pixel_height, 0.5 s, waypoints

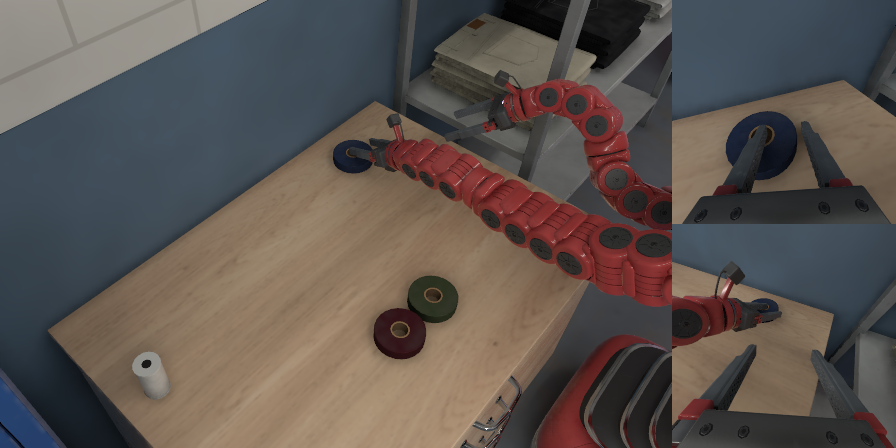R 277 888 1117, -77 57 30, 36 0 93, 80. L 68 981 1149, -49 47 73, 83 0 56, 50. Camera 1009, 0 74 67, 100 0 0

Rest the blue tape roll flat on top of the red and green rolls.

R454124121 L363145029500500500479
